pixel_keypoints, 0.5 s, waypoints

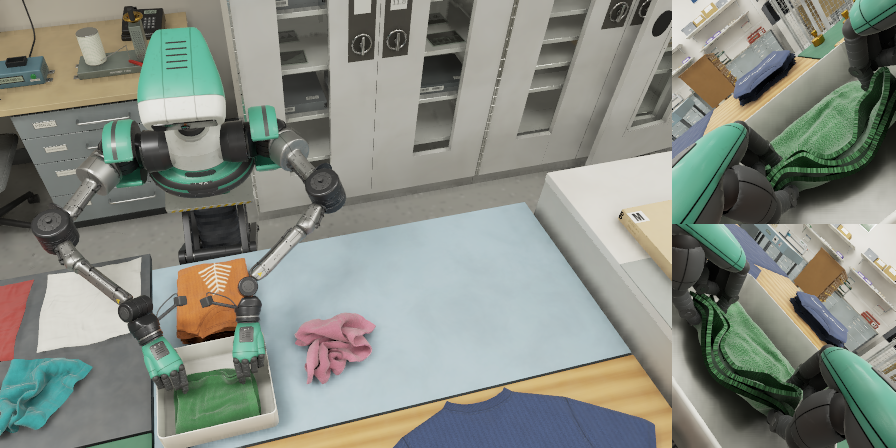R -376 397 1343, 16 85 50, 58 33 -75, 1, tips 18 37 123, 16 60 124, 7 45 63, -10 43 56, -22 42 51. L -230 379 1372, -2 88 47, -9 -47 88, 0, tips 16 -38 123, 16 -60 125, 6 -45 63, -10 -43 56, -22 -42 51. Base. Camera 2077, -1 -70 -71

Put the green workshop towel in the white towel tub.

R332686498346736499348741503t499513496i502486495m500499501r500500500l499500500 L404669498408718501407728501t500501500i501502500m500501504r500502505l501502505 B500500500
